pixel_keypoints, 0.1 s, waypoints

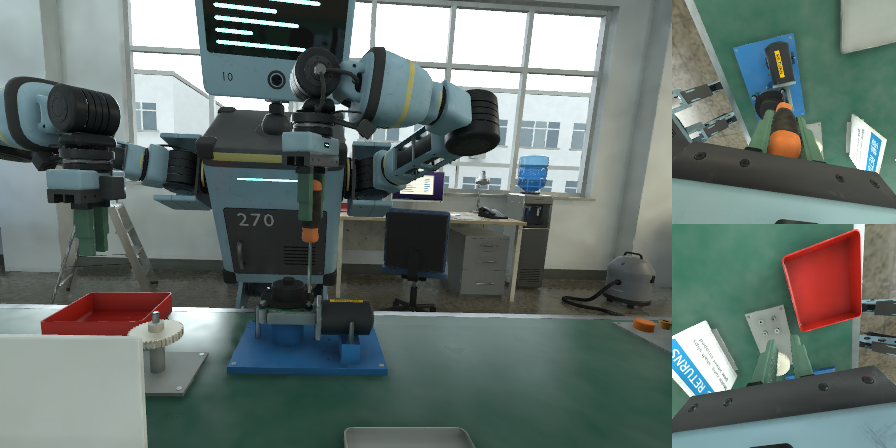R -389 36 546, -4 99 14, -3 -14 99, 19. L -41 -20 553, -4 99 15, -38 13 -92, 29. Base. Camera 318, 4 -99 -15

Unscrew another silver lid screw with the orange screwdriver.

R254419501 L476369499470483528479481475 B500500500
